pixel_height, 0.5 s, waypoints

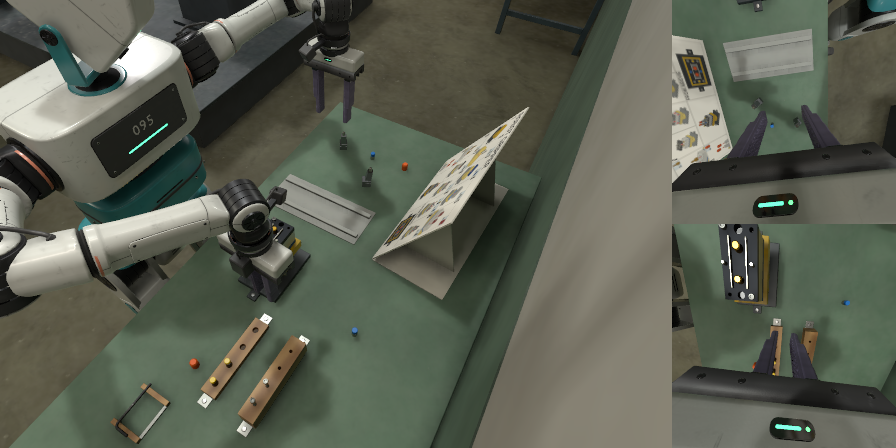R -131 726 390, 0 100 1, 82 1 -57, 23. L -2 654 843, 0 100 0, -86 0 50, 65. Base. Camera 882, 0 80 60, 100 -1 0

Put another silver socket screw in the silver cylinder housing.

R262368115499550500503 L332111228 B500500500
